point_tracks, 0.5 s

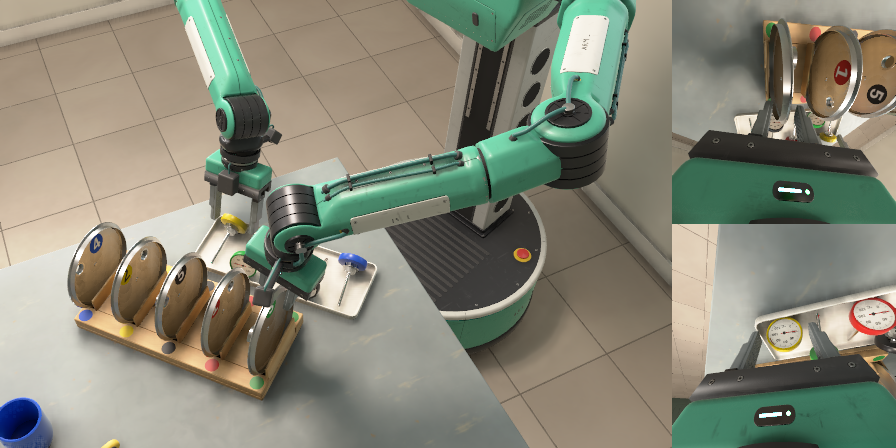R -187 -9 1372, -14 82 55, 90 34 -27, 70. L -90 108 1147, -18 55 81, -85 -50 16, 33. Camera 1095, 1 -63 -77
0: (238.4, 161.6, 1.306)
1: (212.6, 210.1, 1.384)
2: (254.9, 226.5, 1.360)
10: (286.0, 252.7, 1.050)
11: (262.1, 284.5, 1.151)
12: (290.8, 302.3, 1.143)

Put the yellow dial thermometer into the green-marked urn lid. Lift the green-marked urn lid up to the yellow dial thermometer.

0: (238.1, 164.8, 1.310)
1: (212.3, 213.0, 1.388)
2: (254.5, 229.4, 1.364)
10: (287.0, 255.2, 1.055)
11: (262.6, 286.6, 1.156)
12: (291.2, 304.4, 1.148)
